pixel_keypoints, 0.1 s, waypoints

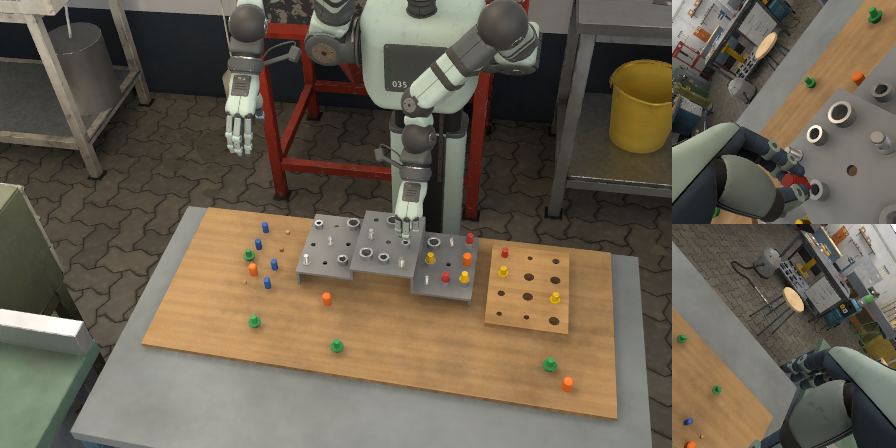R -156 -169 1380, 7 70 71, -23 70 -67, 81, tips 13 -10 103, 18 89 104, 3 90 105, -11 90 102. L 146 15 1540, 7 70 71, 23 -70 67, 6, tips 13 -29 104, 20 -46 106, 5 -48 105, -8 -35 49. Base. Camera 2103, -7 -70 -71

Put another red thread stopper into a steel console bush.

R407287500425342500409391500 L567449502569506501567515503t501493498i499504499m500502499r500500501 B500500500
